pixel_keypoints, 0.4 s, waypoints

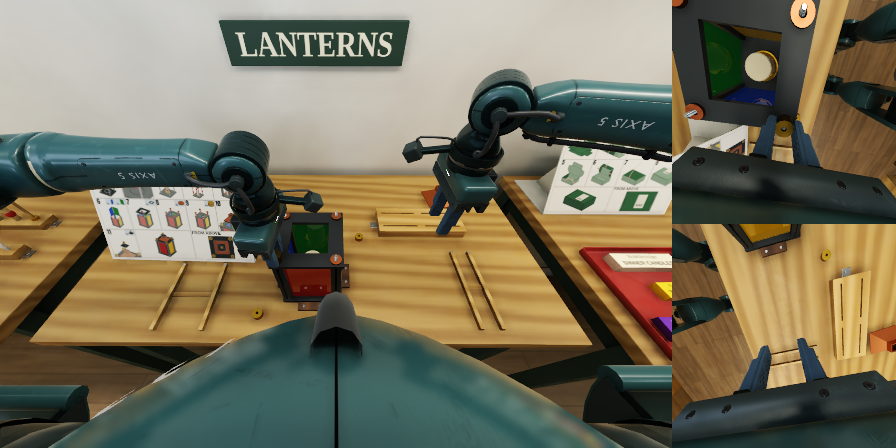R 199 -9 430, 0 66 75, 0 -75 66, 38. L -120 60 438, -1 65 76, -9 75 -65, 22. Base. Head 0 49. Camera 567, 0 -66 -75

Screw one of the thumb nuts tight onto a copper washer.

R629411499 L424481500433548522443541476 B500500500
